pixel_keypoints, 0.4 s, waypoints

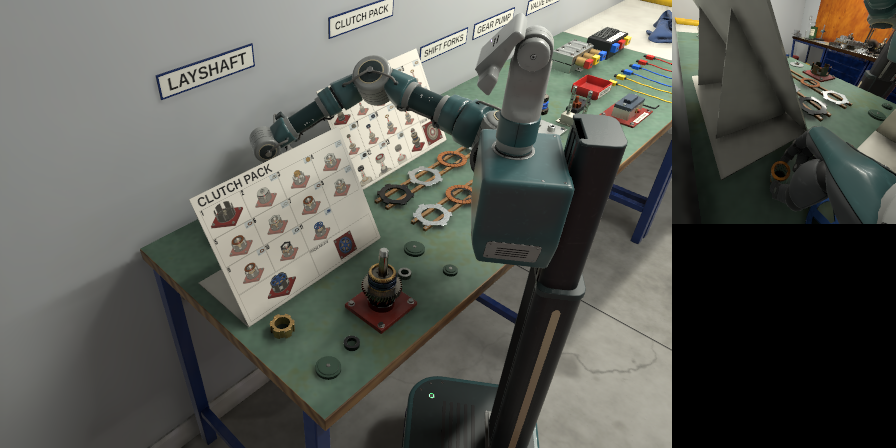R -60 -130 1618, 9 41 91, 99 8 -14, 14, tips 15 27 125, 15 68 125, 6 43 74, -10 40 66, -21 39 60. Base. Camera 930, -1 -78 -62

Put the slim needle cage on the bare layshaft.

R473394495475426495481427496t501515495i502486496m500500495r500500495l501501496
